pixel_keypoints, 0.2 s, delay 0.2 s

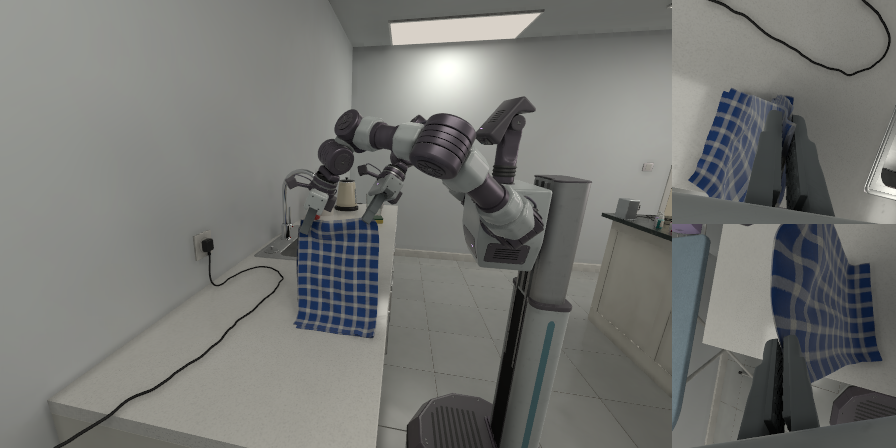R 72 1 795, -53 84 -12, -21 1 98, 3. L -89 25 820, -39 84 39, 10 -38 92, 7. Camera 1387, 1 -97 -26

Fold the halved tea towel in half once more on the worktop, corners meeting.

R552417477528471470527472461 L486427461468483463466487471
